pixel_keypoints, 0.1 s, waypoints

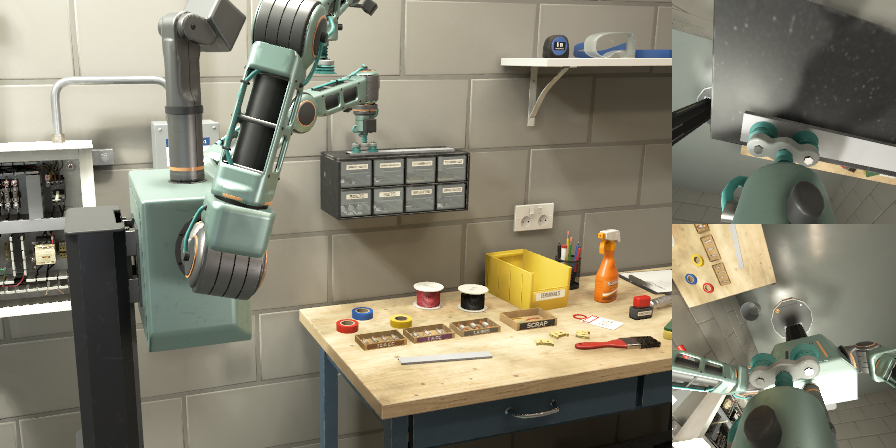R -22 -282 1372, 0 97 22, 32 21 -92, 40. L 79 -195 2015, 0 97 23, 94 -8 32, 0. Camera 1641, 0 -97 -23

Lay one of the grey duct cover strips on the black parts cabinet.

R487176499 L528331500531396500524396500
